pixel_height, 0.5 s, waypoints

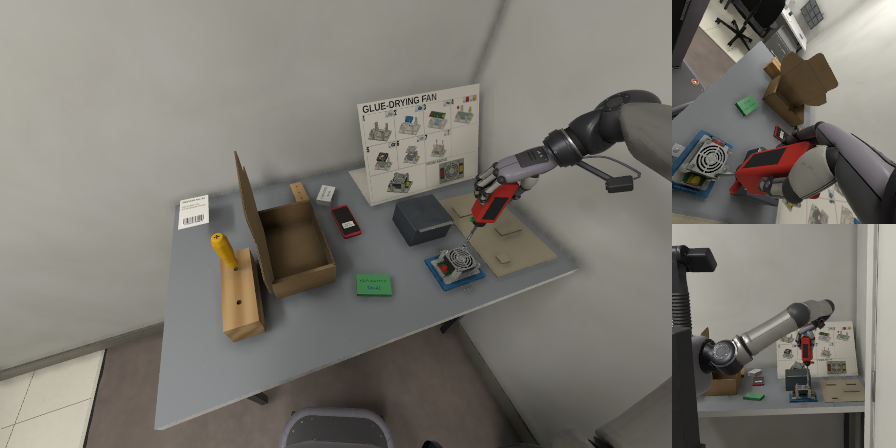R 320 356 370, 1 99 13, -100 1 3, 36, tips 13 13 104, 18 62 105, 3 62 105, -10 62 102. Base. Head 2 50. Camera 587, 0 76 65, 100 0 0

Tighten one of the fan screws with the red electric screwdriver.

R493200225499501500485t501529491i499485497m501490497r500496499 B500500500
